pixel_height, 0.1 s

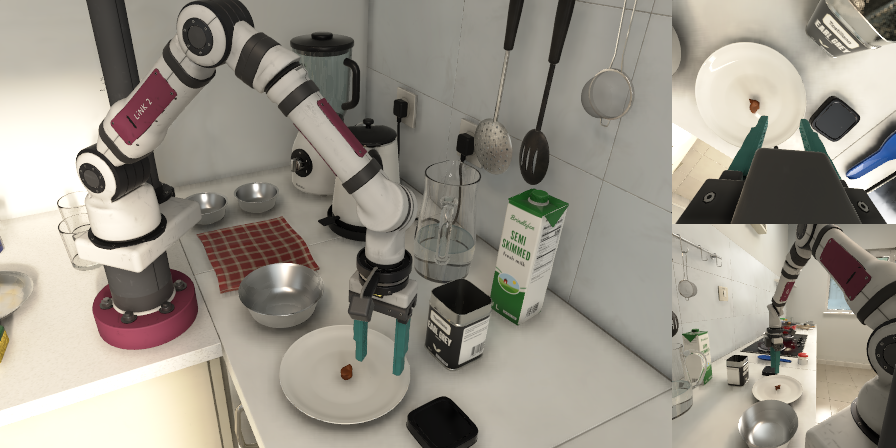R 61 541 538, 1 100 0, 88 -1 -48, 46. Camera 618, 0 51 86, 100 0 0

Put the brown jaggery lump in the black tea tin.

R361350075500482501500
